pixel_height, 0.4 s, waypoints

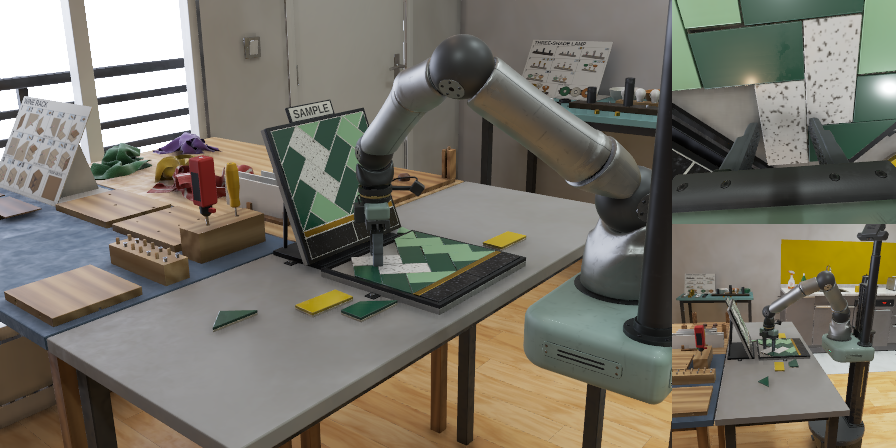R 67 547 1463, 0 100 0, 3 0 -100, 56. Base. Camera 581, -1 31 95, 100 3 0

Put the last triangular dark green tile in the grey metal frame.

R376252039500500500509 B500500500
